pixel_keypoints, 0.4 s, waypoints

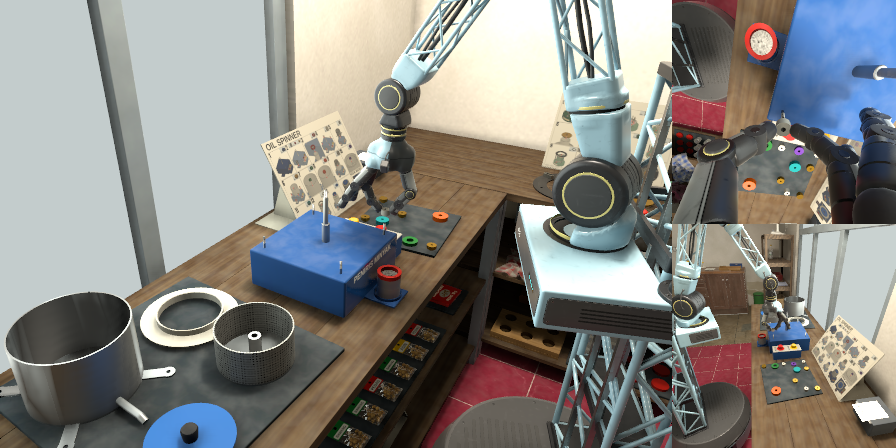R 124 -47 1313, -5 88 47, -95 -19 25, 17, tips 0 -22 175, 30 105 172, 0 18 178, -30 94 176. Base. Camera 755, 1 -89 -46

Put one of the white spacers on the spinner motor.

R551418510552486512543483509t500507498i500494504m500490496r500500500
